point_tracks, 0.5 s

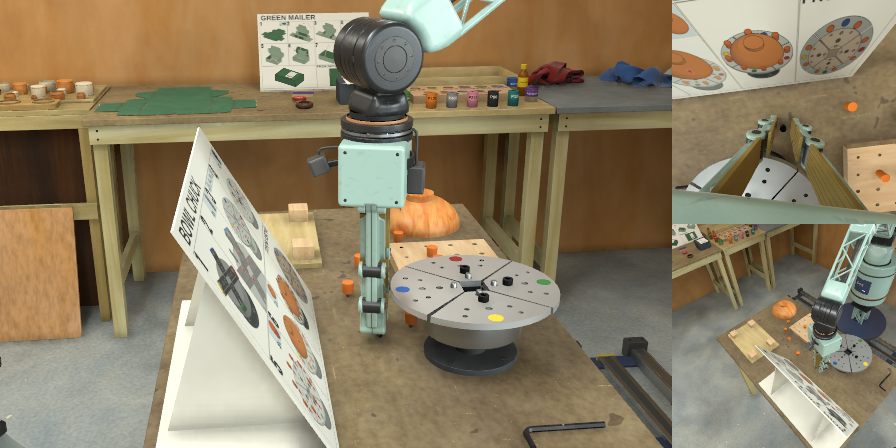R 52 115 1064, 1 94 34, 16 -33 93, 27. Base. Camera 507, -1 -94 -34
0: (374.6, 224.8, 1.024)
1: (371.5, 316.7, 1.042)
2: (375.4, 301.4, 1.086)
base: (0.000, 0.000, 0.000)

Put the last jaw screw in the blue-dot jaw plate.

0: (374.6, 224.0, 1.023)
1: (372.7, 311.5, 1.054)
2: (374.3, 304.9, 1.073)
